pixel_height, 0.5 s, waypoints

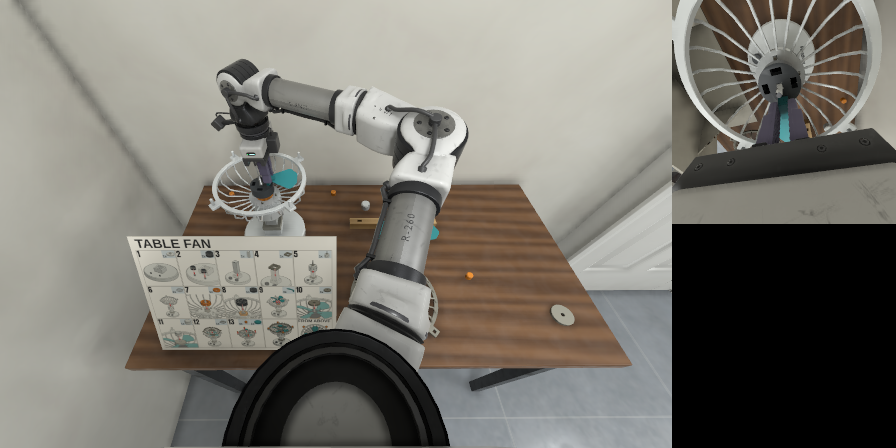R -172 447 511, 2 100 0, 3 0 100, 13. Base. Head 0 52. Camera 697, 0 78 62, 100 0 0

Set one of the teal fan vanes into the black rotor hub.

R268178236500500500487 E499499
